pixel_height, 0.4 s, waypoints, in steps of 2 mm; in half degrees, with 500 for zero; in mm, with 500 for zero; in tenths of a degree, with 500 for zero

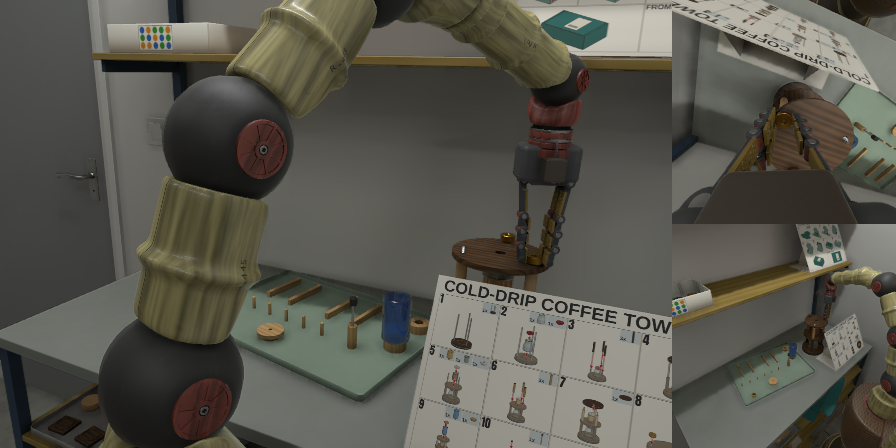R 340 286 842, 0 100 2, -100 0 7, 26. Base. Camera 1397, 1 28 96, 100 -2 0

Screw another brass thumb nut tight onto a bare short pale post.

R533249555500500500513 B500500500
